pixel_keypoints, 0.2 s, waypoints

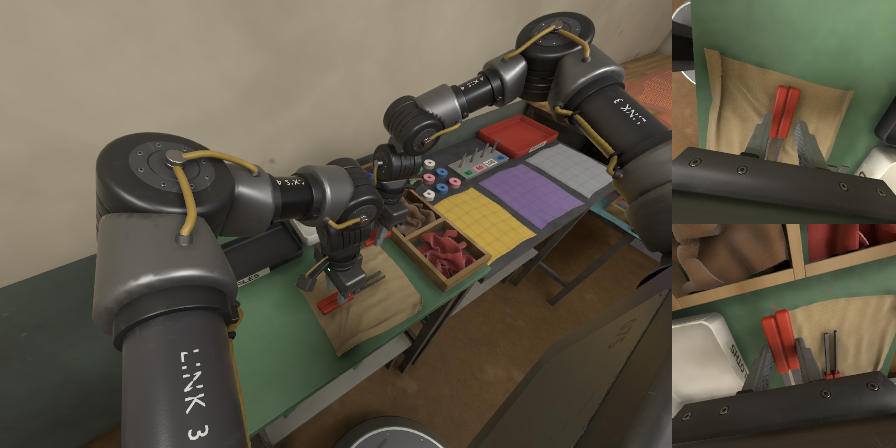R 90 27 730, -14 72 68, 55 63 -55, 31. L 2 144 646, -4 67 74, -55 -63 54, 32. Base. Camera 615, 5 -67 -74

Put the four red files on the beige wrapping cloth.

R559495454540543455550559465 L467548463464587467475612471 B500500500
